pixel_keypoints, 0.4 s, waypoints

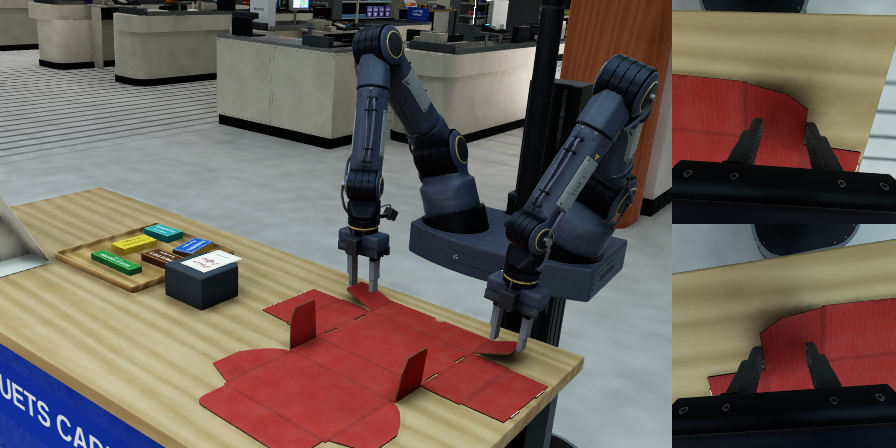R 61 131 1666, 0 96 28, 75 19 -64, 47. L 333 222 1443, -10 93 36, 74 31 -59, 47. Base. Camera 702, 5 -94 -32

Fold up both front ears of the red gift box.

R539494482528568480550576482 L669556506671648508644630505 B500500500
